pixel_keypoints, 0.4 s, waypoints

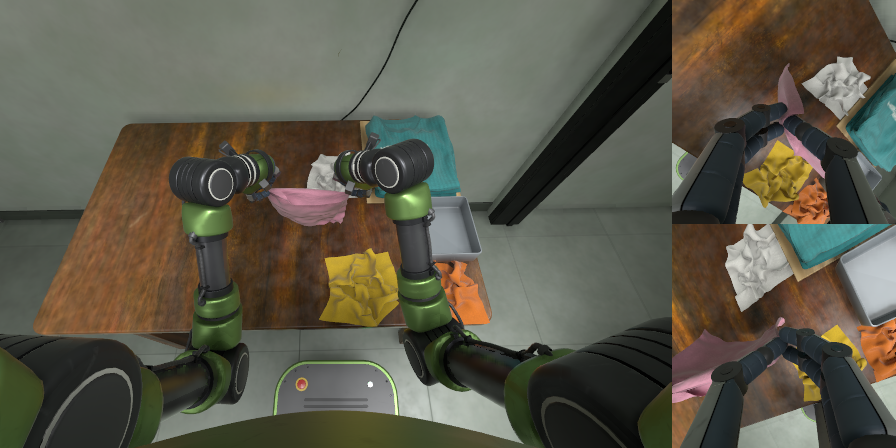R 40 -86 712, 0 14 99, 93 36 -5, 0, tips 0 -6 146, 12 4 147, -12 5 148. L -165 -85 711, -5 13 99, 74 -67 12, 0, tips 0 7 146, 12 -5 148, -12 -6 147. Base. Head 0 60. Camera 859, 0 -50 -87

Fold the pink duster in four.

R518426494511447495519451495t500512494i500490496m500489495 L417430494430445495424454495t500487494i500511495m500510495 B500500500 E501500
